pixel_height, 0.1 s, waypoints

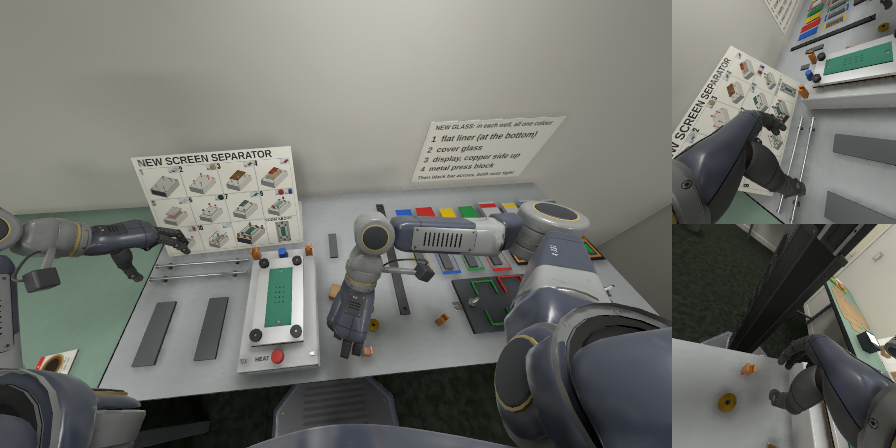R 42 520 117, -1 100 -1, -31 -1 -95, 40, tips 15 19 124, 24 74 125, 6 75 125, -10 40 66, -21 39 59. L -393 450 247, 0 100 0, -69 0 -72, 86, tips 15 4 125, 23 -97 126, 7 -97 125, -10 -40 66, -22 -39 60. Base. Head -6 52. Camera 622, 0 78 62, 100 0 0

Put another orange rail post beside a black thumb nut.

R362338096500482500501t500499501i500500500m500500500r500500500l500500500 L161261173500499501499t500500500i500500500m500501500r500500500l500500500 B500500500
